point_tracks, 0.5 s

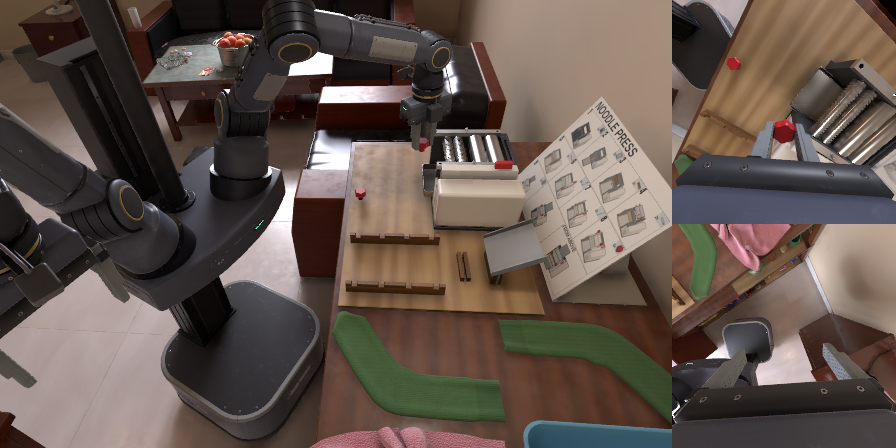R -292 119 468, 6 72 69, -52 62 -59, 110. L 213 -202 1035, 6 72 69, 91 -33 26, 29. Base. Camera 786, -6 -72 -69
0: (8.3, 258.5, 0.385)
1: (120.7, 288.0, 0.507)
2: (16.7, 378.2, 0.430)
10: (425.7, 96.0, 0.951)
11: (430.0, 138.3, 1.041)
12: (412.9, 144.0, 1.028)
base: (0.000, 0.000, 0.000)

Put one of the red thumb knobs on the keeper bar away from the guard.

0: (9.4, 258.1, 0.385)
1: (121.5, 287.7, 0.507)
2: (17.6, 377.8, 0.430)
10: (461.9, 72.2, 1.003)
11: (458.0, 114.0, 1.096)
12: (452.4, 120.5, 1.075)
base: (0.000, 0.000, -0.001)
